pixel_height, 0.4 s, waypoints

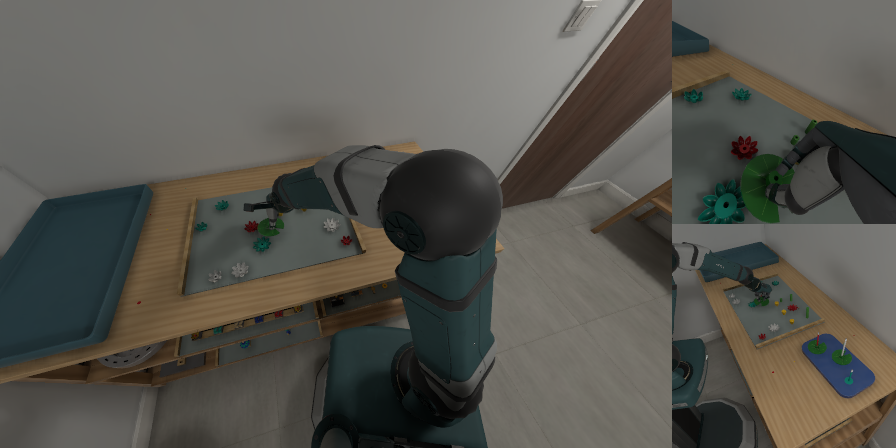R -201 555 428, -27 94 -19, -25 12 96, 6, tips 15 32 124, 15 61 125, 6 45 62. Camera 615, 0 80 61, 100 0 0

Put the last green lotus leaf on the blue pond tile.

R271218077500501500494t501512496i502488496m500500500
